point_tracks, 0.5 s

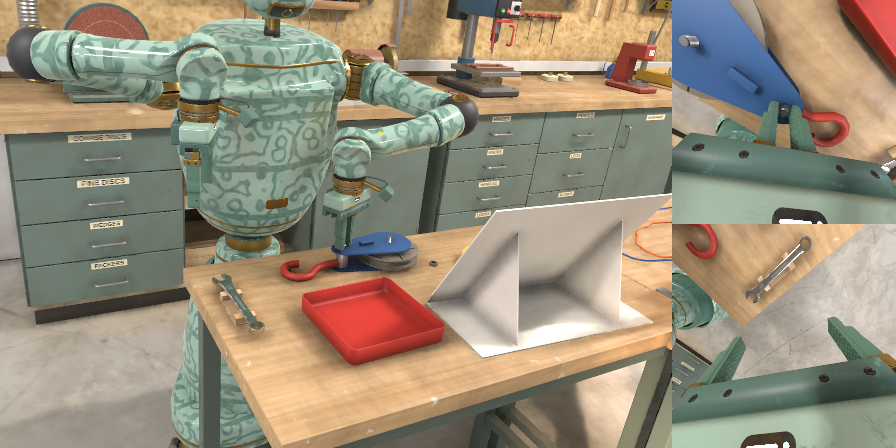R -231 -62 1047, -8 92 40, 3 40 -92, 110. L 16 39 1329, -8 91 40, -58 28 -76, 16. Base. Camera 622, 8 -91 -40
0: (198.9, 117.8, 1.000)
1: (206.1, 174.4, 1.107)
2: (192.8, 200.6, 0.988)
10: (347.2, 189.3, 1.281)
11: (337.6, 243.7, 1.315)
12: (347.2, 238.6, 1.343)
base: (0.000, 0.000, 0.000)

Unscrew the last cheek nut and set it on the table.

0: (198.8, 117.9, 1.000)
1: (206.0, 174.5, 1.107)
2: (192.7, 200.8, 0.987)
10: (347.5, 189.2, 1.281)
11: (334.7, 244.1, 1.311)
12: (349.8, 238.3, 1.345)
